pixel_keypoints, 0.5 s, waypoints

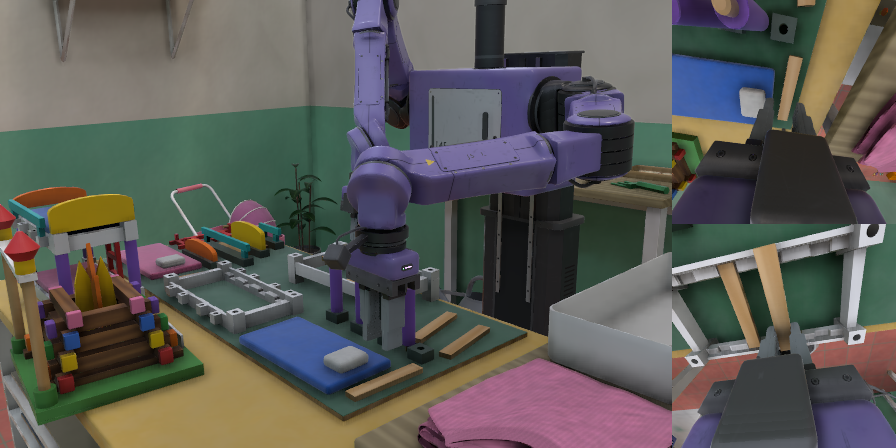R 53 51 1267, -5 98 18, -64 -17 75, 20. L 63 150 866, 2 97 25, 60 19 -78, 30. Base. Camera 440, -3 -97 -25

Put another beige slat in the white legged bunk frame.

R529447500529539506522535494 L546572502559707501535688501 B500500500
